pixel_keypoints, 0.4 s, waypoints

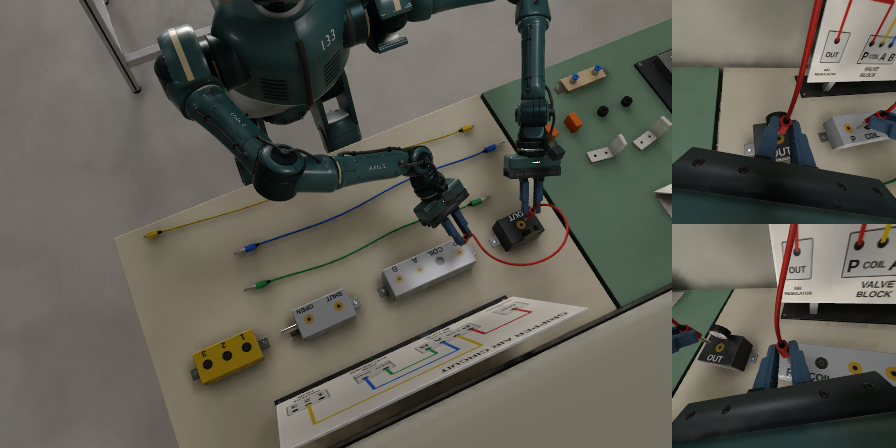R 278 26 1222, 56 75 35, -72 65 -24, 16. L 435 -36 1238, 7 96 26, -100 8 -1, 16. Base. Camera 1267, -1 -37 -93

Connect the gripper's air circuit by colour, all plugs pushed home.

R598463508628520507621529510 L690401512684481511694480511 B500500500
